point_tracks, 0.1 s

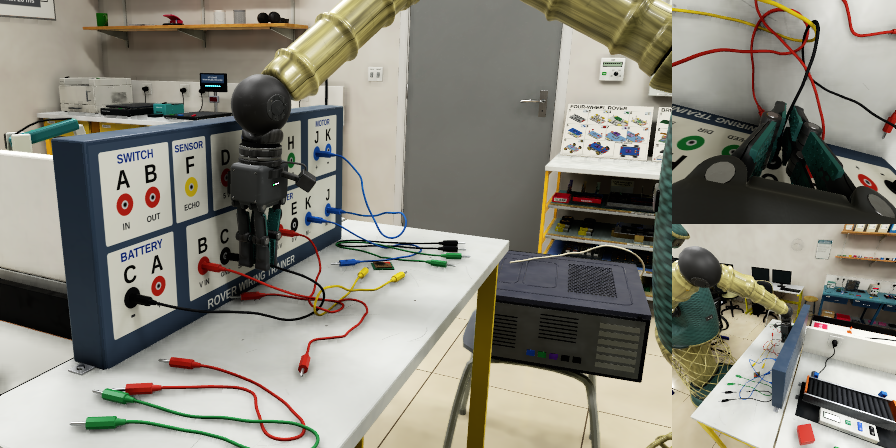R -120 49 968, -5 96 27, -44 22 -87, 8. Camera 1233, 1 -97 -25
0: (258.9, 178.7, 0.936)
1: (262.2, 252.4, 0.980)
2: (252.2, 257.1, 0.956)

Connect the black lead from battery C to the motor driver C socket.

0: (253.9, 178.1, 0.942)
1: (256.8, 251.3, 0.986)
2: (246.9, 255.9, 0.962)
